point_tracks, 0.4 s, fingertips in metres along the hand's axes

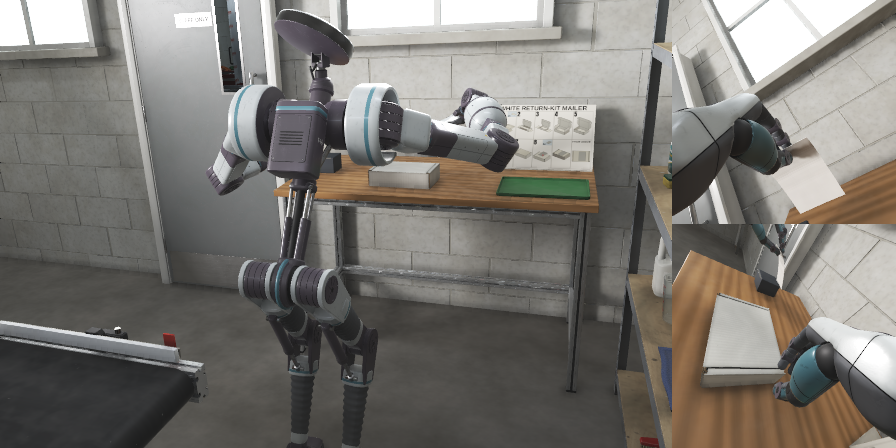R 455 -313 2536, 0 92 39, -61 -31 73, 25, tips 21 35 153, 30 80 155, 6 81 154. L 31 -452 2730, 35 20 92, -13 98 -16, 0, tips 22 -49 153, 30 -65 155, 6 -66 155. Base. Camera 1519, -5 -94 -33
0: (446.0, 120.0, 2.489)
1: (447.8, 149.5, 2.519)
2: (439.9, 147.1, 2.552)
3 thumb: (0.021, 0.035, 0.153)
4 index: (0.030, 0.080, 0.155)
5 middle: (0.006, 0.081, 0.154)
10: (332.5, 113.1, 2.620)
11: (341.5, 124.9, 2.729)
12: (342.1, 120.7, 2.732)
13 thumb: (0.022, -0.049, 0.153)
14 index: (0.030, -0.065, 0.155)
15 middle: (0.006, -0.066, 0.155)
base: (0.000, 0.000, 0.000)

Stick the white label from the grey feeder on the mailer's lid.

0: (446.0, 120.0, 2.489)
1: (447.8, 149.5, 2.520)
2: (439.9, 147.1, 2.552)
3 thumb: (0.021, 0.036, 0.153)
5 middle: (0.006, 0.080, 0.155)
10: (350.7, 114.6, 2.561)
11: (359.5, 126.7, 2.668)
12: (360.2, 122.4, 2.672)
13 thumb: (0.022, -0.056, 0.151)
14 index: (0.030, -0.059, 0.152)
15 middle: (0.006, -0.063, 0.153)
